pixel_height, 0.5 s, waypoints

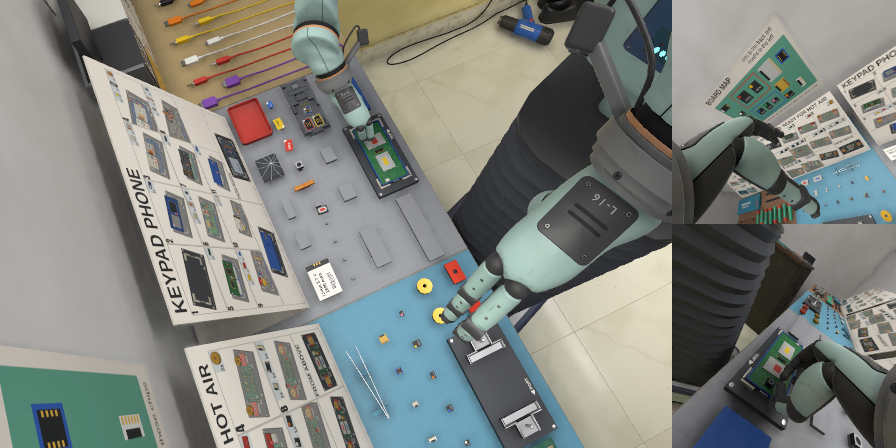R 45 772 473, 20 98 8, 39 0 -92, 0, tips 14 31 90, 15 48 92, 5 36 62. L 118 336 83, 0 100 0, 71 0 70, 81, tips 13 10 103, 18 -89 104, 3 -90 105. Base. Camera 799, -1 94 34, 100 1 0

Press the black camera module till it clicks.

R366128022490497523501t500505500i501495499m500500500 L500270463
